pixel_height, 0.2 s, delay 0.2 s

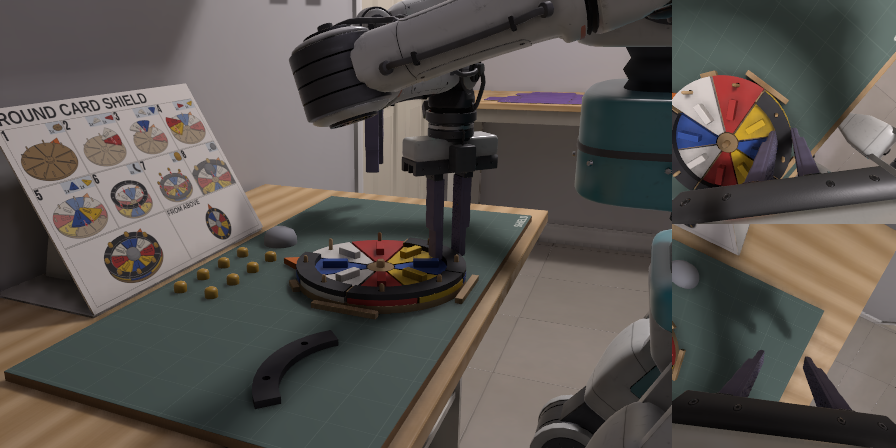R 71 255 1255, 1 100 0, 17 0 99, 71. L 157 315 906, 0 100 0, 94 0 34, 26. Base. Camera 359, -1 29 96, 100 2 0

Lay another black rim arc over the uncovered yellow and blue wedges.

R374161104 L446247044500500500515 B500500500
